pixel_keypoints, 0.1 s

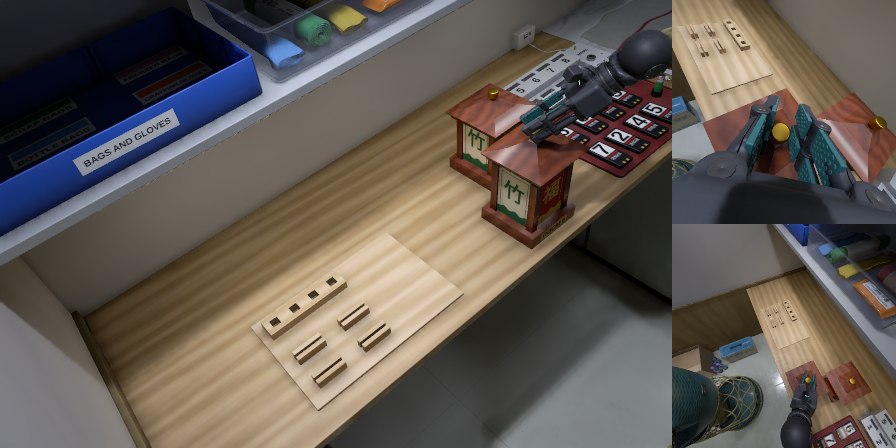R 412 -202 1136, -65 45 62, 13 -73 67, 25. Camera 1901, -17 -69 -71

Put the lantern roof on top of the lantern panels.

R749308504697364512695355497
